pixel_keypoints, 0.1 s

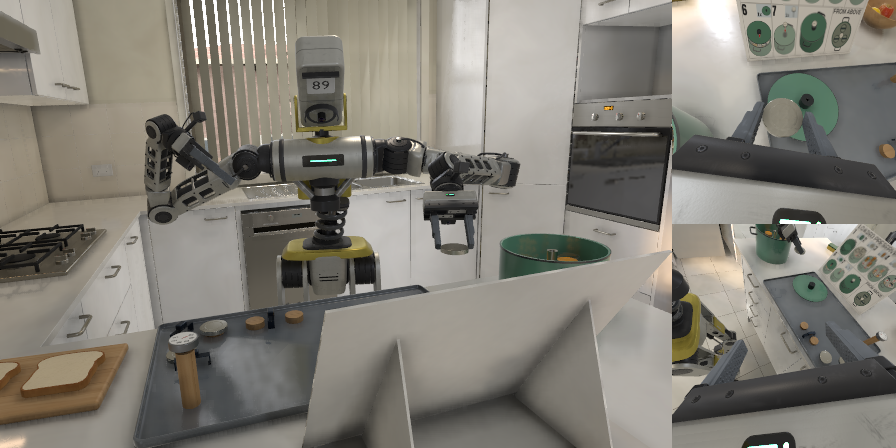R -287 -127 1107, 80 58 -18, -9 -17 -98, 110. L 243 37 909, -5 80 -59, -99 2 11, 55. Base. Camera 430, -4 -97 -23

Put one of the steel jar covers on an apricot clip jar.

R350384500 L629454508626520503657518513 B500500500
